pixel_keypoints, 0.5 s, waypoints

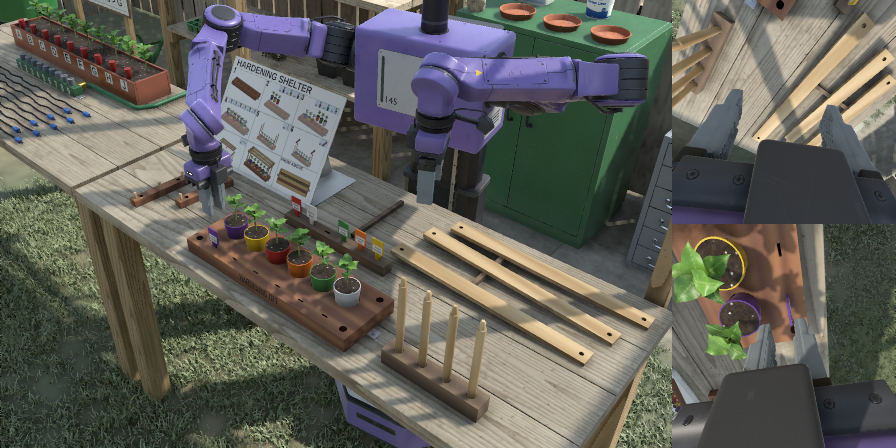R -273 -40 1528, 1 81 58, -67 44 -60, 22. L 174 -73 1276, 1 81 58, 30 -56 78, 78. Base. Camera 1008, -1 -81 -58

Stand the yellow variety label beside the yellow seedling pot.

R431380475442447476427459476 L597355500597421500587461500 B500500500
